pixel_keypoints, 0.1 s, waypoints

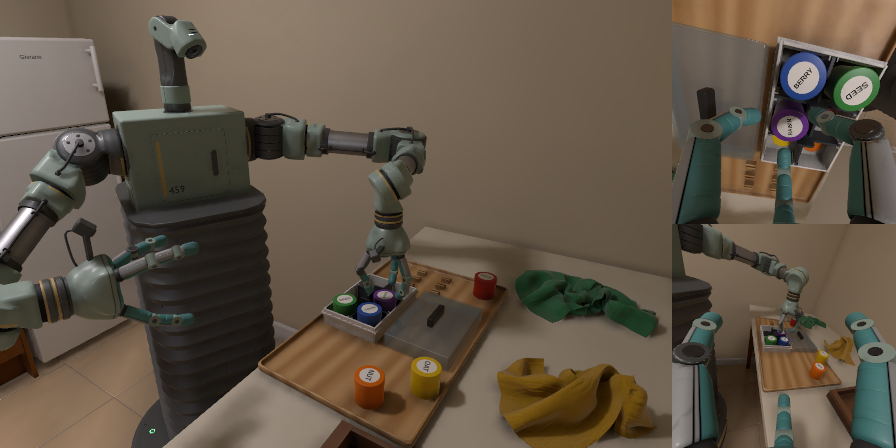R -250 73 675, 78 -17 61, 59 53 -61, 142, tips 0 -82 147, 71 41 147, -71 41 147. L 115 141 962, 2 93 36, -99 6 -9, 60, tips 0 39 147, 33 -19 146, -32 -18 147. Base. Camera 1384, -1 -93 -37

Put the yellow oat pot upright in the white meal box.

R257599499 L557527444543613429575603442t500499500i500500500m500500500 B500500500
